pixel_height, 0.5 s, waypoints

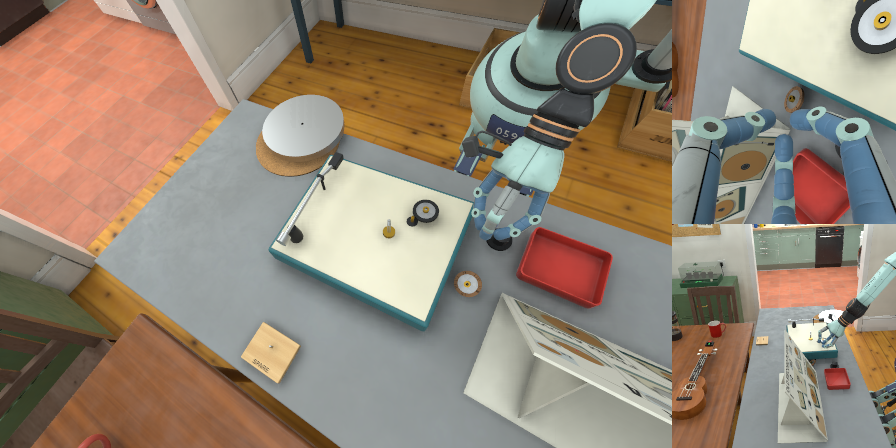R 181 490 234, -37 79 -48, 52 61 60, 17, tips 0 -17 145, 13 8 145, -15 9 145. Base. Camera 625, -13 87 47, 99 15 0

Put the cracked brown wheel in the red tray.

R494253083496522508508t500496502i505503502m497501502 B500500500
